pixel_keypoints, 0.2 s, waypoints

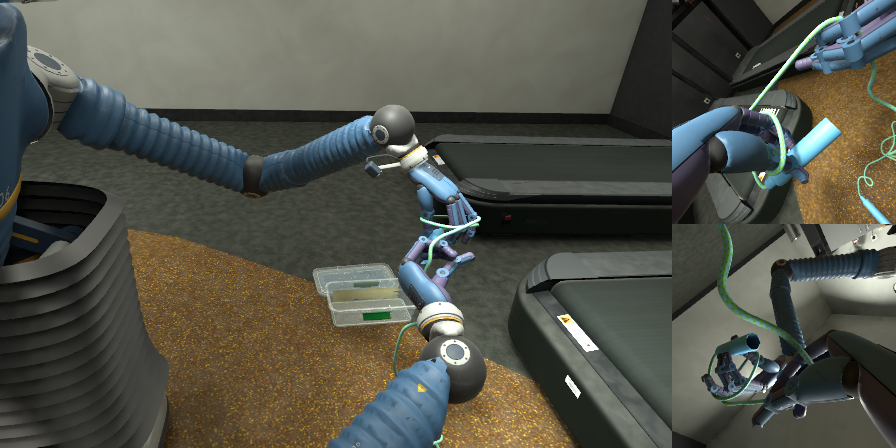R 193 45 749, 58 -55 61, -82 -40 42, 10, tips 15 5 143, 19 32 126, 5 28 113, -9 24 107. L 192 29 879, 2 90 45, -87 -20 44, 24, tips 18 -28 145, 26 -67 142, 7 -66 142, -10 -105 138. Camera 1001, 4 -88 -47

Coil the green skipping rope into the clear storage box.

R558581514598521514585513511t500500500i500500500m499499499r500500500 L627435463613518462627523469t503472497i497515495m499513496r500499500
